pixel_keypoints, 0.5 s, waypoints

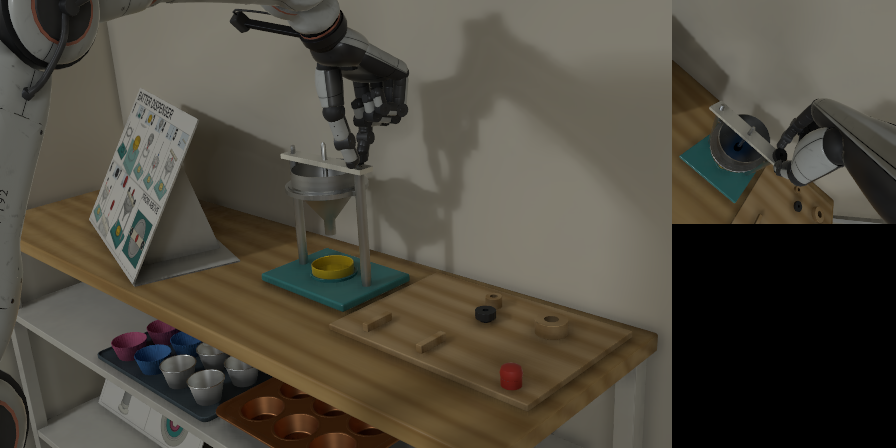R 31 -110 1238, 9 94 33, 60 -32 73, 9, tips 15 45 177, 27 87 178, 9 63 99, -14 59 89, -30 57 80. Camera 539, -8 -94 -33

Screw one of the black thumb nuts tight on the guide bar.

R513268500511393496527383503t503493500i497508500m500500500r500500500l500500500
